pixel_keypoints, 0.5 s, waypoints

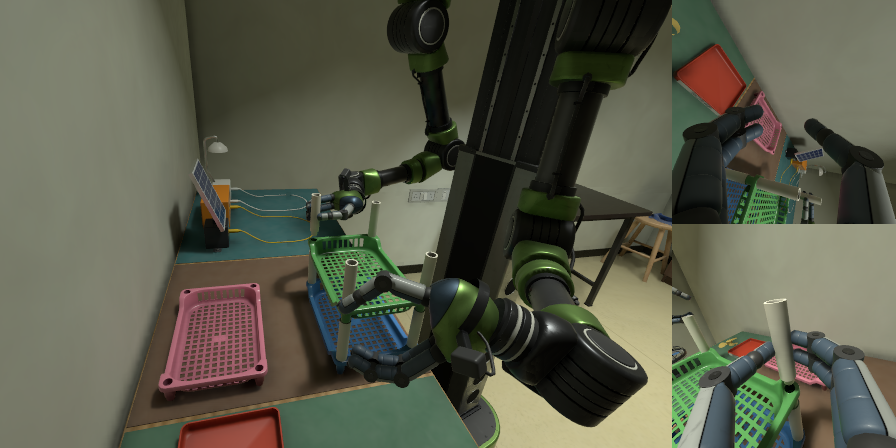R -45 -22 783, -64 30 -70, -76 -28 58, 14, tips 0 -17 144, 12 14 146, -12 15 146. L 24 125 392, -95 19 26, -22 -97 -10, 45, tips 0 31 145, 12 -31 146, -12 -31 146. Base. Camera 538, 7 -90 -42

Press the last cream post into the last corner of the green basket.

R512469502483490508477486497t500522490i500479490m500480491 L626640500513617499526700500t500500500i500500500m500500500 B500500500
